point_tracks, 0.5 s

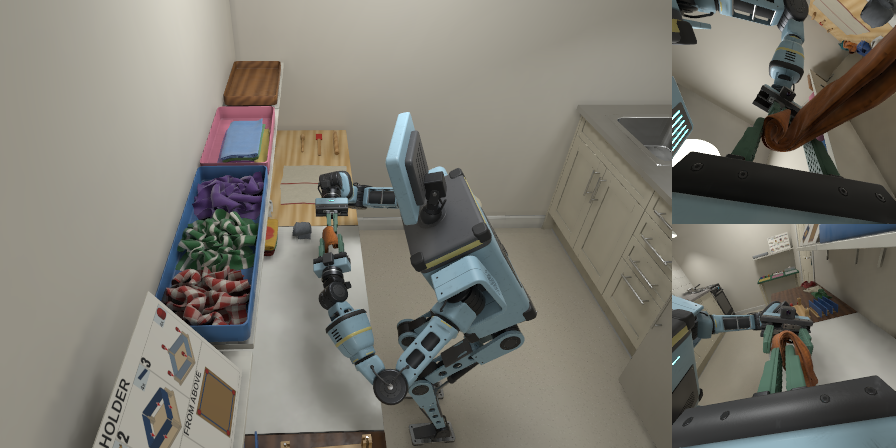R -12 21 1636, 3 82 -57, -100 2 -3, 7. L -16 54 1617, -4 -79 61, -94 23 24, 52. Base. Camera 1348, 2 -78 -62
0: (330.5, 200.8, 1.704)
1: (335.5, 229.4, 1.636)
2: (327.4, 229.5, 1.636)
10: (331.3, 270.5, 1.544)
11: (319.9, 241.9, 1.626)
12: (340.5, 237.0, 1.609)
base: (0.000, 0.000, 0.000)

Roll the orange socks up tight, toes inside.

0: (330.6, 200.7, 1.704)
1: (335.6, 229.3, 1.636)
2: (327.3, 229.5, 1.636)
10: (331.3, 270.5, 1.544)
11: (320.9, 241.6, 1.625)
12: (339.5, 237.3, 1.610)
